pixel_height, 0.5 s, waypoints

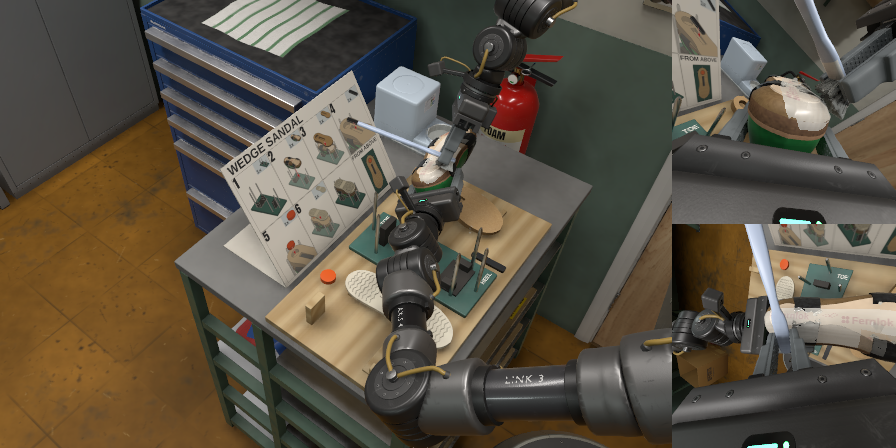R 200 775 868, -36 88 -30, 16 37 91, 17. L 197 850 881, 31 15 94, 87 -45 -21, 73. Base. Camera 1096, 0 74 67, 100 0 0

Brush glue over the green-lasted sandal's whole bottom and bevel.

R444156322501500500483 L438177250500500500492 B500500500
